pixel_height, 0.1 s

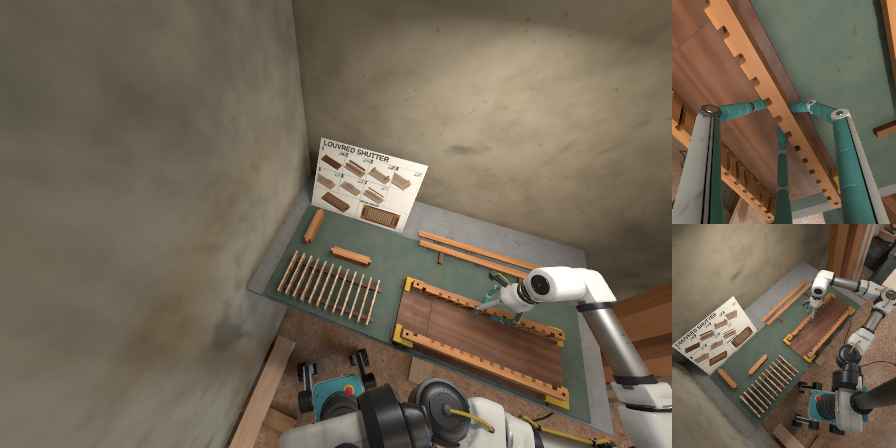R 518 847 153, -2 100 -2, 98 3 18, 40, tips 0 -33 201, 15 8 201, -27 12 200. Base. Camera 914, 1 87 50, 100 -1 0

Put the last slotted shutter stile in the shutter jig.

R482308063500500499485t500502500i481490493m508504499 B500500500
